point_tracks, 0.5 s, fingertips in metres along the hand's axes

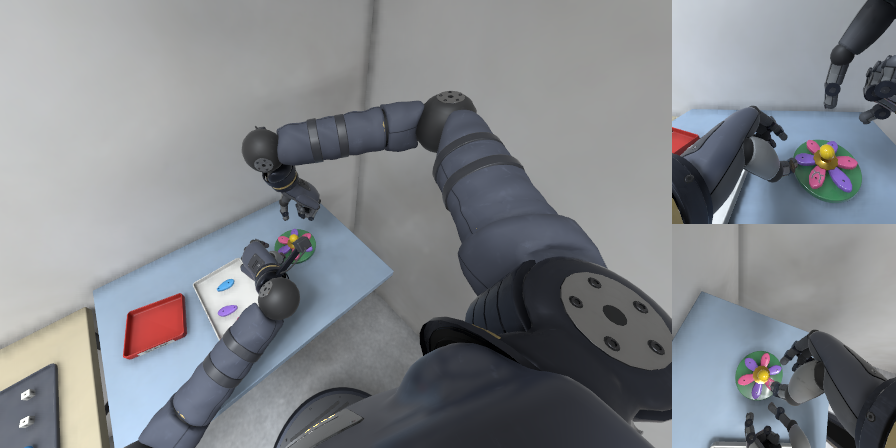R -103 -22 616, -32 65 69, 87 -10 49, 18, tips 15 24 124, 15 69 126, 6 43 74, -10 40 66, -21 39 59. L -166 70 635, 9 2 100, 85 52 -8, 19, tips 15 -23 124, 15 -70 125, 6 -43 75, -10 -40 66, -21 -39 60. Base. Camera 588, 0 -66 -75
0: (305.5, 177.6, 0.534)
1: (287.4, 214.8, 0.607)
2: (301.4, 213.6, 0.626)
3 thumb: (0.015, 0.024, 0.124)
4 index: (0.015, 0.069, 0.126)
5 middle: (0.006, 0.043, 0.074)
6 ring: (-0.010, 0.040, 0.066)
7 little: (-0.021, 0.039, 0.059)
10: (252.4, 254.7, 0.516)
11: (278.0, 253.4, 0.634)
12: (265.7, 245.6, 0.637)
13 thumb: (0.015, -0.023, 0.124)
14 index: (0.015, -0.070, 0.125)
15 middle: (0.006, -0.043, 0.075)
16 ring: (-0.010, -0.040, 0.066)
17 little: (-0.021, -0.039, 0.060)
base: (0.000, 0.000, 0.000)

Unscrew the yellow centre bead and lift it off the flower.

0: (291.2, 190.3, 0.560)
1: (282.4, 226.6, 0.638)
2: (296.6, 224.7, 0.651)
5 middle: (0.006, 0.043, 0.075)
10: (252.4, 254.5, 0.515)
11: (278.1, 253.2, 0.633)
12: (265.7, 245.4, 0.636)
13 thumb: (0.015, -0.023, 0.125)
14 index: (0.015, -0.071, 0.125)
16 ring: (-0.009, -0.040, 0.066)
17 little: (-0.021, -0.040, 0.060)
